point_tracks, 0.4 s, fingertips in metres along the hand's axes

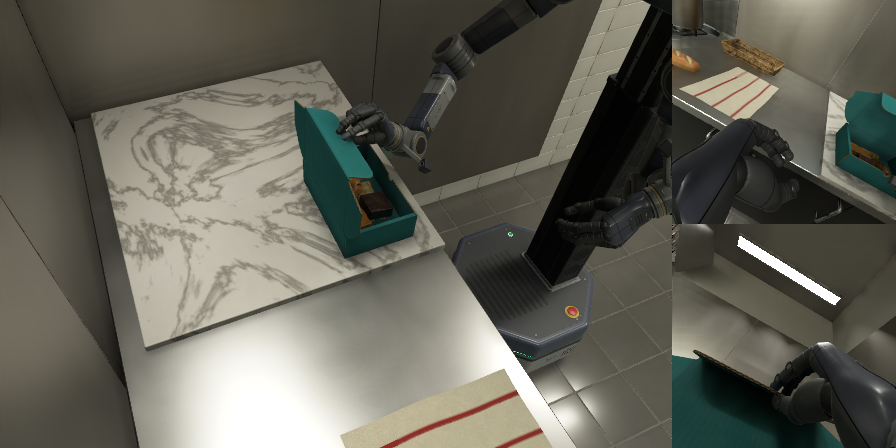R 17 -179 1145, -83 36 -43, 9 -67 -74, 0, tips 15 40 125, 25 53 126, 6 54 125, -10 43 56, -22 42 51. L 442 -10 1075, -70 -1 71, 51 -71 49, 23, tips 15 -28 124, 24 -66 125, 6 -66 125, -10 -41 66, -22 -39 60. Base. Camera 986, 2 -63 -77
0: (390.1, 118.2, 1.196)
1: (342.9, 138.6, 1.152)
2: (344.0, 130.9, 1.138)
3 thumb: (0.015, 0.040, 0.125)
4 index: (0.025, 0.053, 0.126)
5 middle: (0.006, 0.054, 0.125)
6 ring: (-0.010, 0.043, 0.056)
7 little: (-0.022, 0.042, 0.051)
10: (634.7, 218.1, 0.990)
11: (570.1, 209.8, 1.086)
12: (563.3, 225.6, 1.065)
13 thumb: (0.015, -0.028, 0.124)
14 index: (0.024, -0.066, 0.125)
15 middle: (0.006, -0.066, 0.125)
16 ring: (-0.010, -0.041, 0.066)
17 little: (-0.022, -0.039, 0.060)
base: (0.000, 0.000, 0.000)

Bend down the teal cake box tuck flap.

0: (389.8, 118.0, 1.195)
1: (342.7, 138.3, 1.151)
2: (343.7, 130.5, 1.137)
3 thumb: (0.017, 0.057, 0.118)
4 index: (0.021, 0.041, 0.121)
5 middle: (0.005, 0.046, 0.122)
6 ring: (-0.010, 0.043, 0.055)
10: (634.3, 218.4, 0.989)
11: (569.9, 210.1, 1.085)
12: (562.9, 226.0, 1.065)
14 index: (0.024, -0.066, 0.126)
17 little: (-0.021, -0.040, 0.059)
